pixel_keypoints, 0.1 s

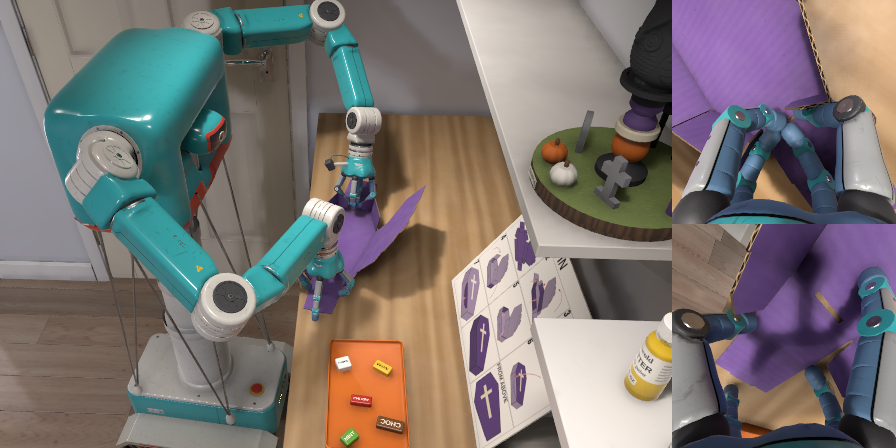R -25 147 1332, 0 74 67, 97 16 -19, 61, tips 0 -37 117, 78 0 121, 0 37 118, -79 0 120. L 48 -50 1532, -9 95 29, -97 -15 19, 19, tips 0 20 120, 6 0 117, 0 -13 118, -7 0 117. Base. Camera 998, 1 -75 -66

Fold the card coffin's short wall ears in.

R487544504474597502502605504t500515494i499500501m500478492r502500501 L523403499512471497523473499t500495499i497500499m500507498r503500499 B500500500
